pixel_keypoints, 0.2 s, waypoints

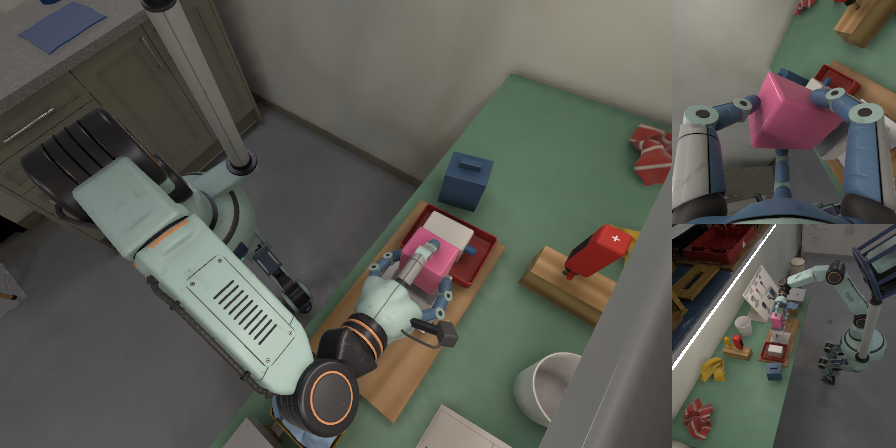R 137 60 508, 63 -51 58, -11 69 72, 68, tips 0 -38 145, 40 19 146, -40 19 146. Base. Camera 722, -12 -48 -87

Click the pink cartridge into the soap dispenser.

R543633501594534511580576490t500508498i469492491m531491491
